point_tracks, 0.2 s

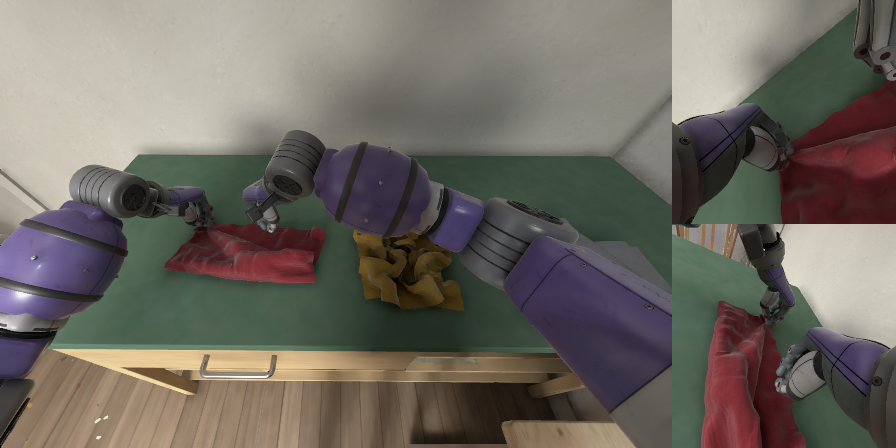R -141 4 529, 0 66 75, -75 -50 44, 4, tips 16 41 122, 21 58 124, 4 60 125, -12 60 122. L -309 3 589, 0 66 75, -9 75 -66, 0, tips 15 -53 119, 24 -53 124, 5 -58 125, -13 -53 122. Base. Head 0 49. Camera 604, 0 -66 -75
0: (254.3, 179.9, 0.439)
1: (271.7, 227.7, 0.524)
2: (264.6, 222.0, 0.534)
3: (0.016, 0.041, 0.122)
4: (0.021, 0.058, 0.124)
5: (0.004, 0.060, 0.125)
6: (-0.012, 0.060, 0.122)
10: (179.1, 184.6, 0.499)
11: (201.0, 227.6, 0.583)
12: (204.7, 221.1, 0.596)
13: (0.015, -0.053, 0.119)
14: (0.024, -0.053, 0.124)
15: (0.005, -0.058, 0.125)
16: (-0.013, -0.053, 0.122)
base: (0.000, 0.000, 0.000)
head: (0.001, 0.851)

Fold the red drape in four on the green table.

0: (248.9, 186.0, 0.446)
1: (266.9, 231.2, 0.533)
2: (260.1, 227.2, 0.540)
3: (0.016, 0.047, 0.120)
4: (0.021, 0.054, 0.123)
5: (0.004, 0.057, 0.124)
6: (-0.012, 0.059, 0.122)
10: (179.0, 184.7, 0.499)
11: (201.0, 227.7, 0.583)
12: (204.7, 221.2, 0.596)
13: (0.019, -0.067, 0.111)
14: (0.020, -0.040, 0.118)
15: (0.005, -0.049, 0.121)
